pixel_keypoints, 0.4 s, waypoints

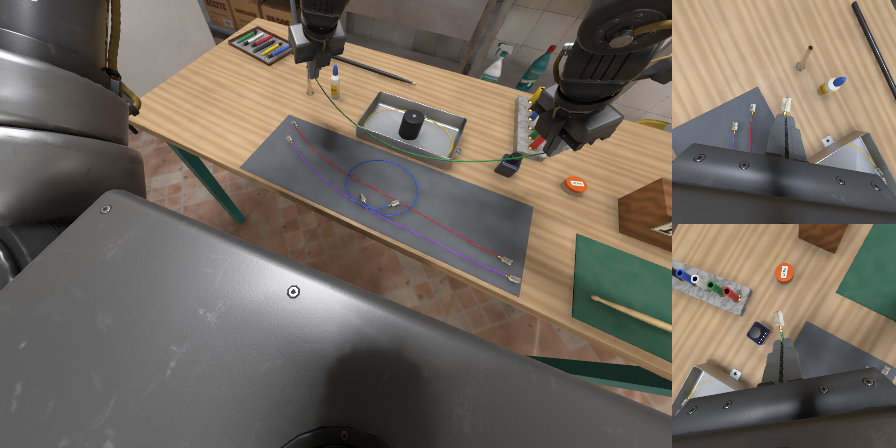R 435 -152 449, 45 32 83, 22 86 -45, 2. L -57 -383 566, -18 2 98, 93 -33 17, 1. Base. Camera 487, 0 -45 -89

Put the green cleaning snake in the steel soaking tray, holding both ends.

R734274448694343478702349486 L488183435494254449488253456 B500500500
